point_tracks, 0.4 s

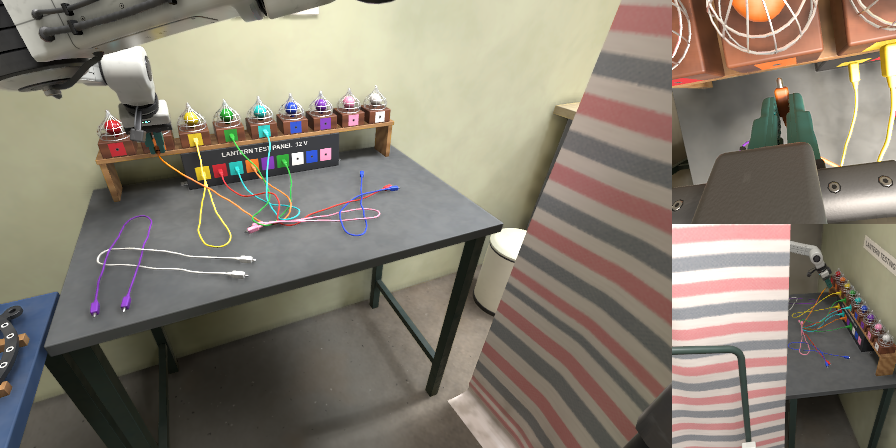R -442 -191 866, -19 49 85, 92 -21 33, 11. Base. Camera 1309, 1 -83 -56
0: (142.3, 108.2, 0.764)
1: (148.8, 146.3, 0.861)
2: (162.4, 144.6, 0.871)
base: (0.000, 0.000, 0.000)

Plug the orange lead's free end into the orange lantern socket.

0: (142.4, 107.2, 0.773)
1: (151.2, 144.7, 0.872)
2: (159.9, 143.6, 0.878)
